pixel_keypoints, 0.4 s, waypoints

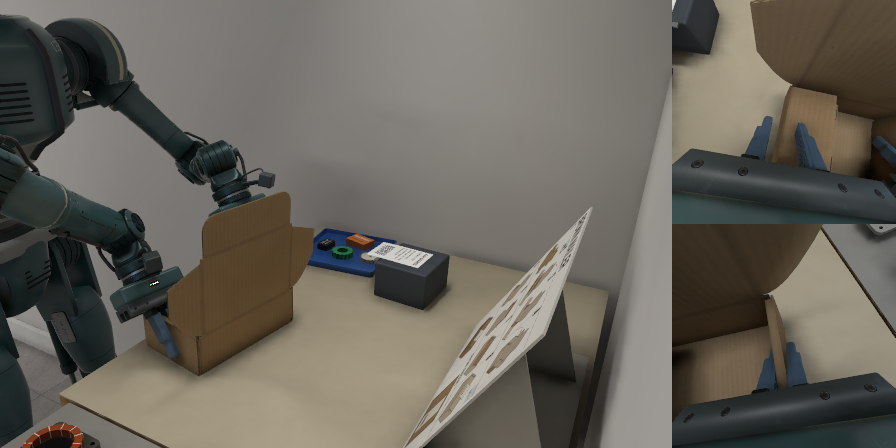R -255 198 920, 46 89 -5, -62 27 -74, 9. L -135 71 1062, 41 91 1, -61 28 -74, 32. Base. Camera 1408, 3 -93 -37

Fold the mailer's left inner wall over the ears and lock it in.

R309589502348683500335693504 L404497508419593496445573509 B500500500
